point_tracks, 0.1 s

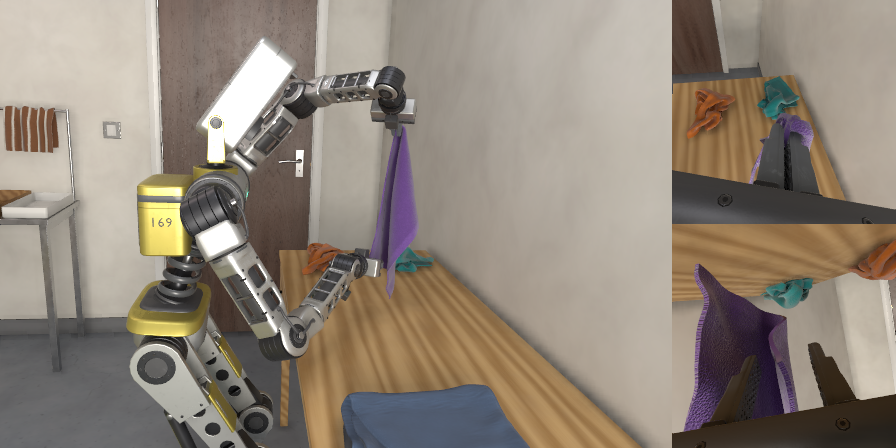R 101 114 1464, 37 2 93, -92 -14 37, 47. L 165 -254 1382, 18 38 91, 97 11 -24, 3. Base. Camera 1363, 5 -97 -24
0: (356.1, 264.6, 1.353)
1: (381.0, 264.3, 1.452)
2: (359.3, 260.3, 1.477)
10: (392.0, 104.0, 1.273)
11: (399.7, 130.1, 1.379)
12: (391.3, 129.6, 1.384)
base: (0.000, 0.000, 0.000)

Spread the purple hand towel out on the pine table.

0: (356.4, 264.7, 1.354)
1: (381.2, 264.4, 1.453)
2: (359.5, 260.5, 1.478)
10: (392.0, 103.9, 1.272)
11: (399.3, 130.0, 1.379)
12: (391.6, 129.5, 1.384)
